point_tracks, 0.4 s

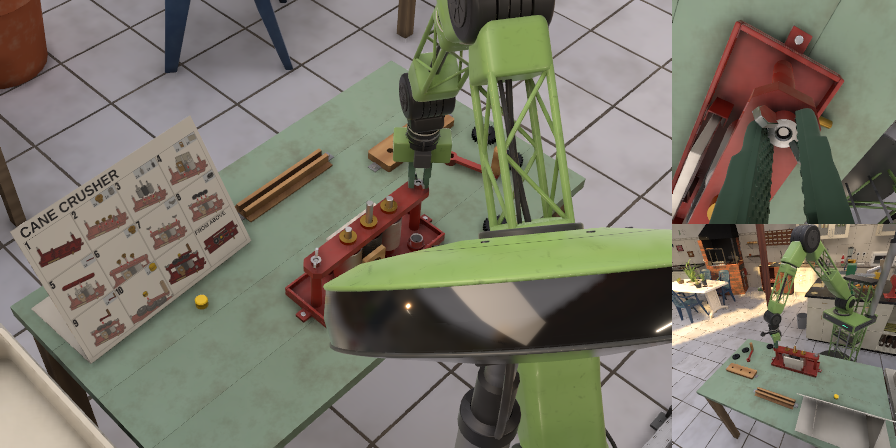R 167 -77 1905, 0 68 74, 100 3 -2, 18. Base. Camera 1499, 1 -67 -74
0: (421.3, 141.5, 1.816)
1: (407.9, 184.8, 1.905)
2: (426.4, 185.4, 1.905)
base: (0.000, 0.000, 0.000)

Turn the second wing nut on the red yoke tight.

0: (422.0, 141.3, 1.815)
1: (410.7, 183.8, 1.906)
2: (424.7, 186.0, 1.902)
